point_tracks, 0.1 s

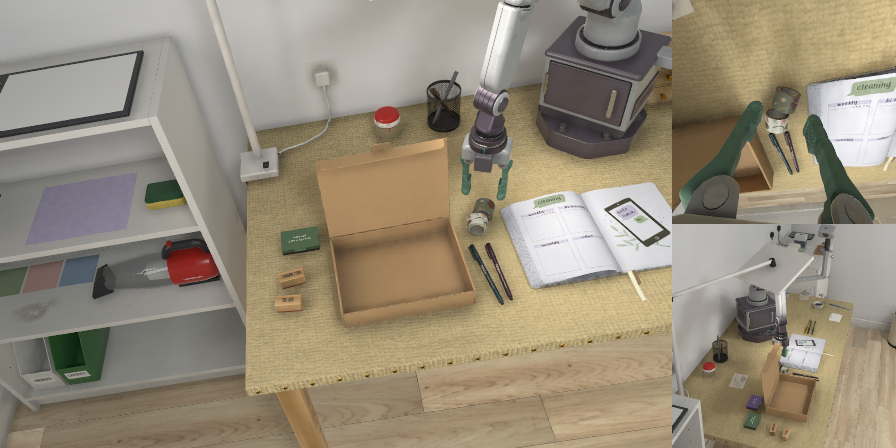R 297 -72 1177, 13 66 74, 93 17 -32, 53. Camera 949, -13 -66 -74
0: (486.7, 141.4, 1.089)
1: (464.9, 184.4, 1.189)
2: (501.6, 190.0, 1.166)

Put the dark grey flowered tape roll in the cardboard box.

0: (487.1, 150.0, 1.105)
1: (465.5, 191.8, 1.205)
2: (501.8, 197.2, 1.182)
